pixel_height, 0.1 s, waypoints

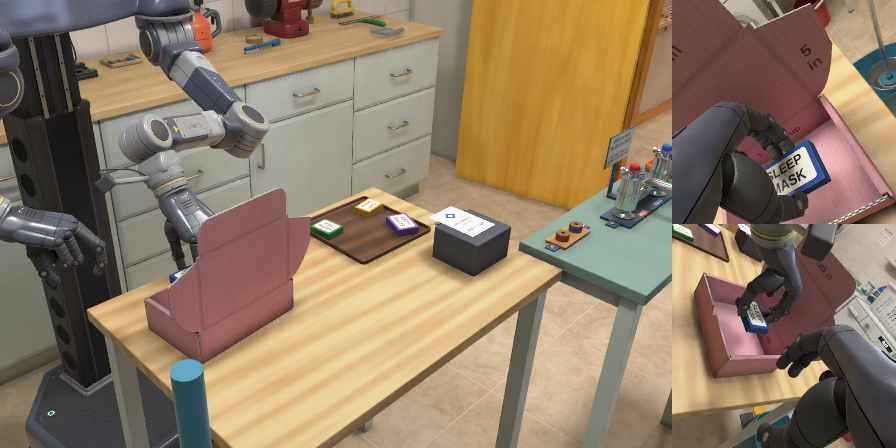R -407 578 889, 25 97 4, 96 -26 14, 57, tips 15 10 124, 24 83 125, 6 82 125, -10 40 66, -21 39 60. L -242 626 969, 0 100 1, -75 0 66, 40, tips 15 -18 124, 24 -73 125, 6 -73 125, -10 -43 56, -22 -41 51. Base. Camera 741, 0 48 88, 100 -1 0

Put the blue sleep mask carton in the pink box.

R075270163500499500499t500500500i500501500m500500500r500500500l500500500 L188273114499500500485t500488498i499506499m500505499r500500500l501501501 B500500500
